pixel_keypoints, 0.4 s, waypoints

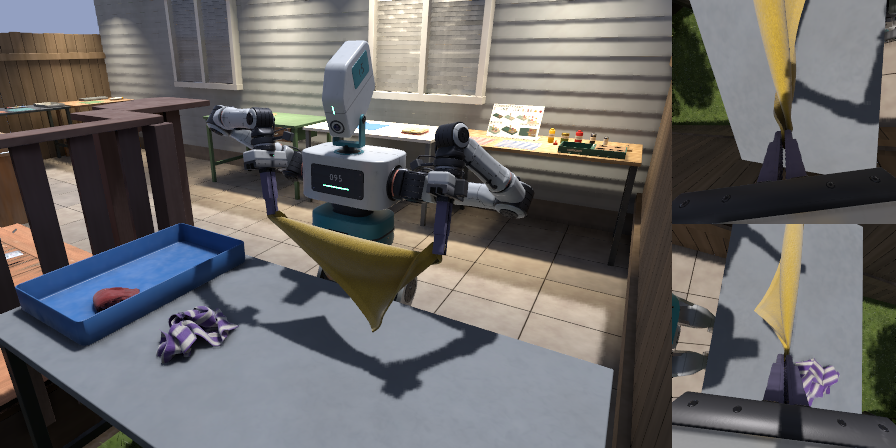R -179 -39 1262, 13 99 2, -57 9 -82, 3. L 234 57 1011, -12 99 -4, 52 10 85, 5. Base. Camera 739, -1 -93 -37

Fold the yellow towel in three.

R443411519455472521451472527 L622451530620528528617527534 B500500500
